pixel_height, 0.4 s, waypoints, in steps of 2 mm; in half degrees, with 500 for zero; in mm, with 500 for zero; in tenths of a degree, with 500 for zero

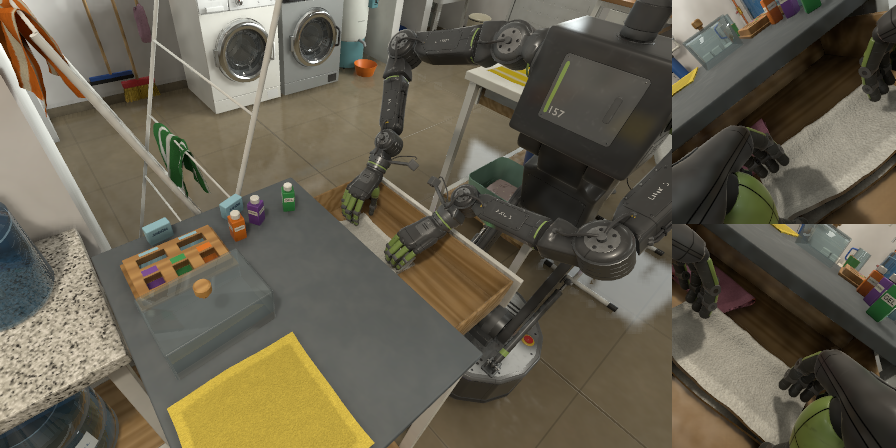R 125 738 798, 1 98 -18, -69 -12 -71, 58, tips 15 10 125, 21 83 126, 4 83 126, -12 84 122, -28 85 109. L 217 736 654, -18 98 6, 89 14 44, 58, tips 15 -10 124, 21 -83 125, 4 -83 125, -12 -84 121, -28 -86 109. Base. Camera 1495, 4 70 72, 100 -6 0

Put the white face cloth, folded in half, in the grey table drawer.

R365213380503499495501t500500500i501501500m500500500r499500500l500501500 L402250381505500495499t500501500i500500500m500500500r500501500l501500499 B500500500
